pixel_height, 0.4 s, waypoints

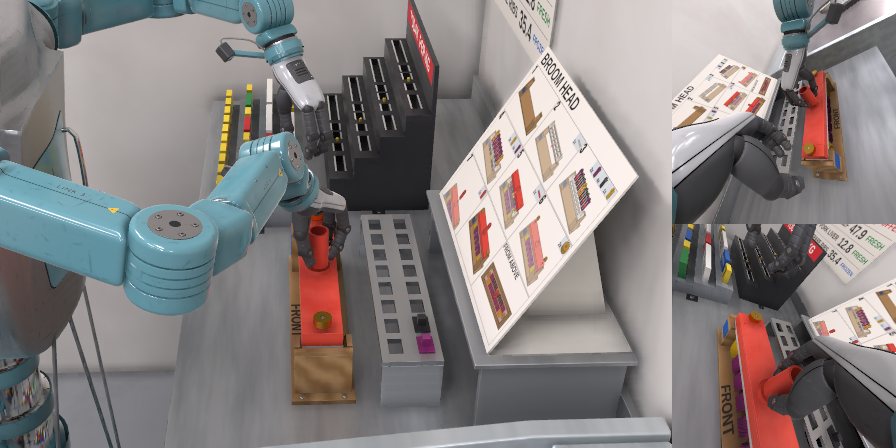R -14 766 1171, 0 100 -1, 70 1 71, 21, tips 13 28 124, 24 64 126, 7 64 125. L -45 686 1371, 0 100 0, -66 0 75, 40, tips 15 -19 124, 24 -74 125, 6 -74 125. Base. Camera 899, 1 52 85, 100 -2 0

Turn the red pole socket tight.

R318252133501598498486t504518495i498489497m500491497 L301143213t500500500i500501500m500500500 B500500500
